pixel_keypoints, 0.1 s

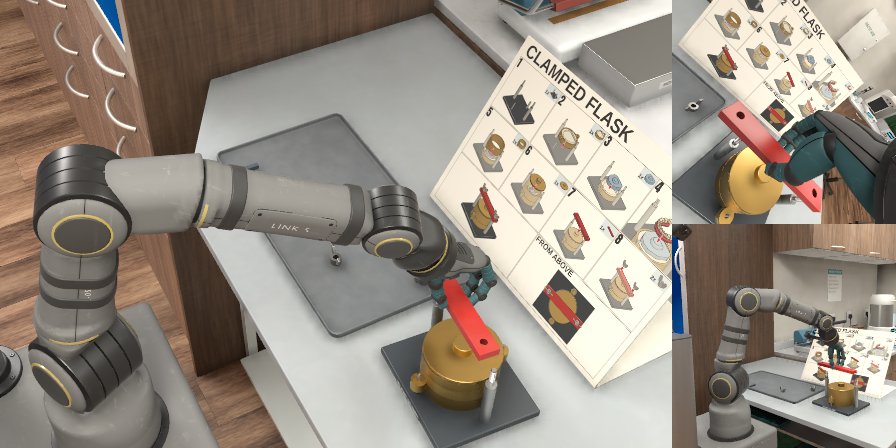R 149 91 1138, 0 70 71, 92 -28 28, 22, tips 13 22 104, 17 57 105, 3 57 106. Base. Camera 1038, 0 -70 -72

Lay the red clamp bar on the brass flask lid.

R640536497620639499639629495t502524491i500485495m500491497
